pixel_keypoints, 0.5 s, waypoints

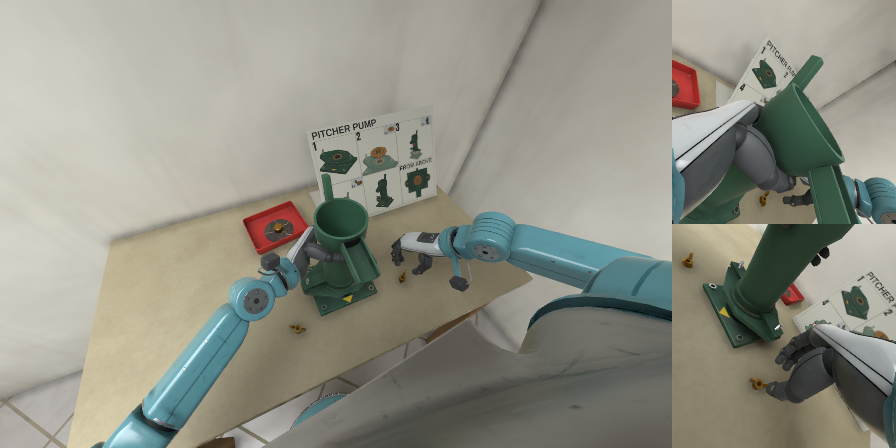R 181 103 609, 0 64 77, -75 -51 43, 30, tips 15 25 125, 24 69 125, 6 69 125. L 32 28 505, 99 -11 7, 13 63 -77, 62, tips 1 -12 121, 22 -90 124, 7 -88 126. Base. Head -28 50. Camera 611, 0 -64 -77

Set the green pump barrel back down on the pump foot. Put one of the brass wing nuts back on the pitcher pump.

R583517499580569497561550502t500500500i500501500m500500500 L436532488498554462491496515t514525502i502484500m499477499 B499500500
